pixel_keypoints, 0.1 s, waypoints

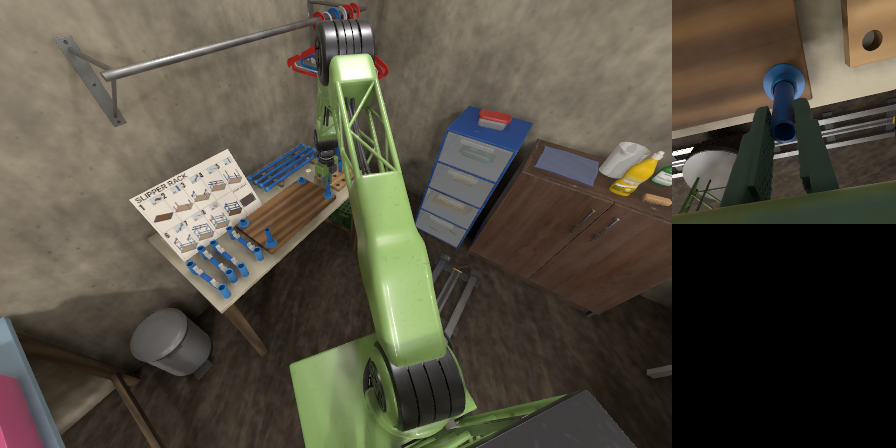R -41 -188 1220, 0 66 75, 61 -60 52, 18. Base. Camera 890, 0 -66 -75

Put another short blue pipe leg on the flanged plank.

R490414511489446514492442507 B500500500
